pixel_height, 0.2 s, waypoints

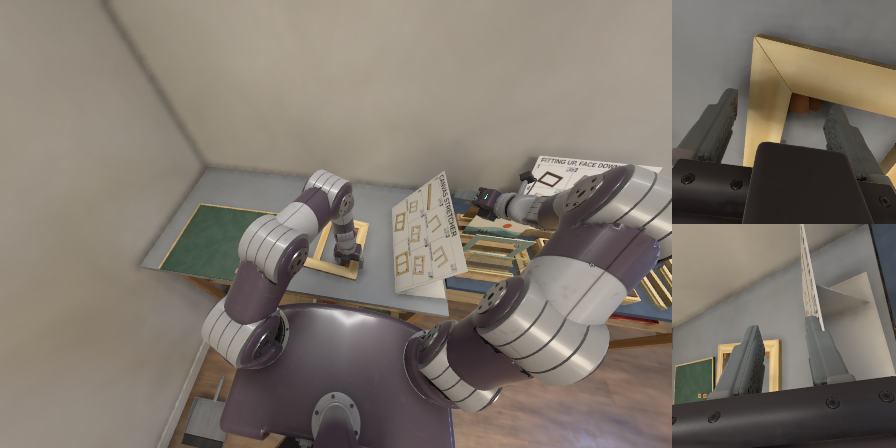R 400 532 457, -28 62 74, 86 50 -9, 40. L 57 842 379, 14 99 -5, -95 14 26, 84. Base. Camera 879, 0 83 56, 100 0 0

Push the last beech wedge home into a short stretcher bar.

R464197347 L349262028500500500500 B500500500
